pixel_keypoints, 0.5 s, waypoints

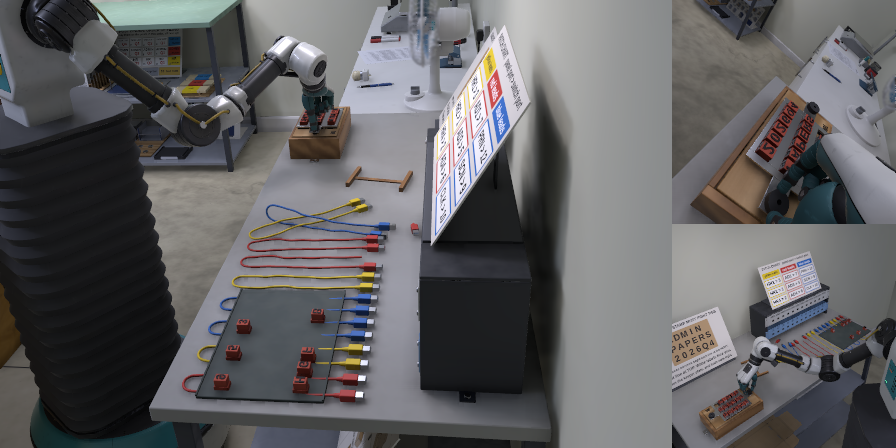R -58 -264 1826, 6 88 47, 8 -48 87, 9, tips 14 30 124, 15 64 125, 6 44 70, -10 41 62, -21 39 56. Base. Camera 1570, -7 -87 -48

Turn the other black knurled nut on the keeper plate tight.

R474285500474351505481350495t503512497i502484495m500500496r500500496l500501496
